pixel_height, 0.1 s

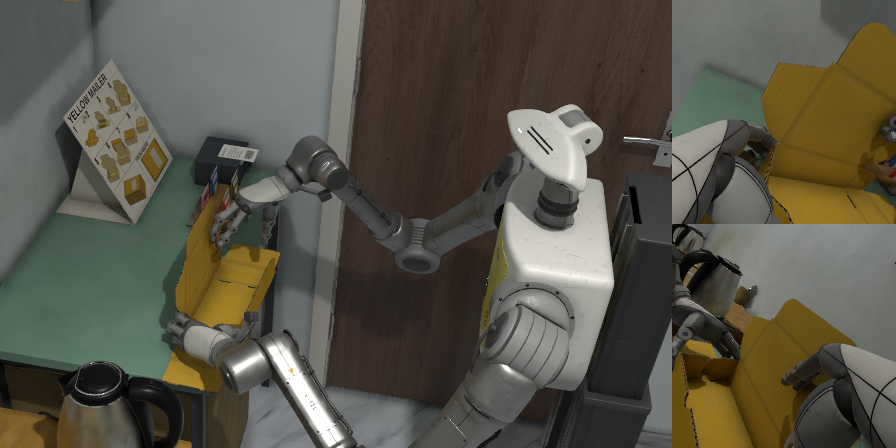R -99 1218 1610, -30 94 -19, -81 -35 -47, 104, tips 9 -10 133, 25 109 136, 6 114 136, -11 43 71. L -138 1303 1445, 17 45 88, 98 -3 -18, 104, tips 9 13 130, 26 -120 128, 8 -122 129, -10 -119 128. Base. Camera 1347, 5 58 81, 100 -8 0

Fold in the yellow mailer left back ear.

R264235124498504485500t501500500i500502499m500500499 L214322043500500499499t491484502i498508502m499505501r501503501 B500500500
